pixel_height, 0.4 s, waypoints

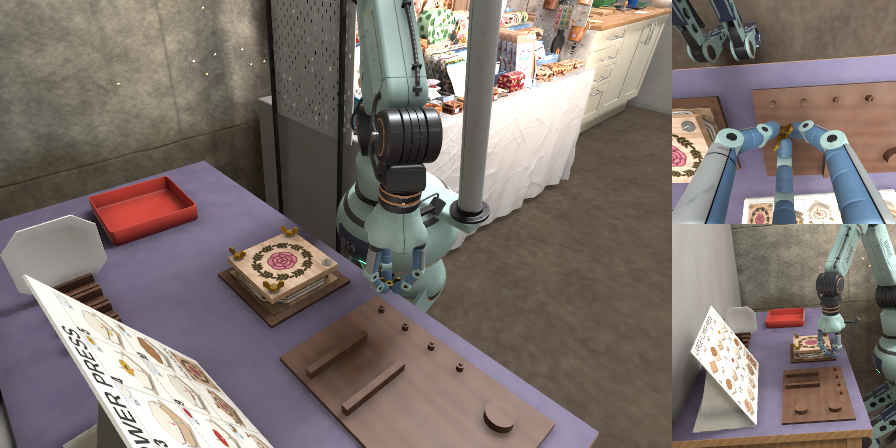R 93 466 545, -1 100 0, 14 0 -99, 9, tips 0 -14 147, 10 7 147, -9 6 146. Base. Camera 560, 1 54 84, 100 -1 0

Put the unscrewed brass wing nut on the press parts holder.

R447323083499439499491t500510495i489491493m509495495 B499500500
